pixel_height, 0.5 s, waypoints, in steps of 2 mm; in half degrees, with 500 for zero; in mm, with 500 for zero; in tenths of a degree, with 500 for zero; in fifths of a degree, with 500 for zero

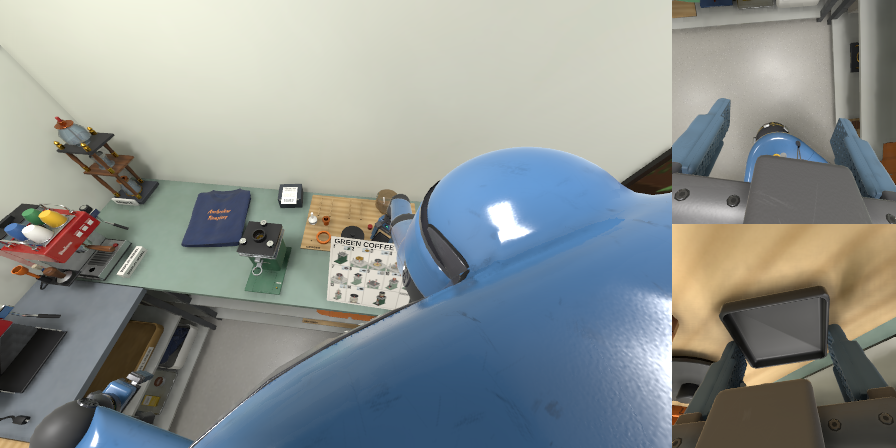R 209 909 535, -24 93 -27, 74 0 -67, 76. L -518 709 -38, -32 94 12, 37 1 93, 94. Base. Head -38 55. Camera 1741, 0 82 57, 100 0 0

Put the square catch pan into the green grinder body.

R365233445492496500495 L128398516 B500500500
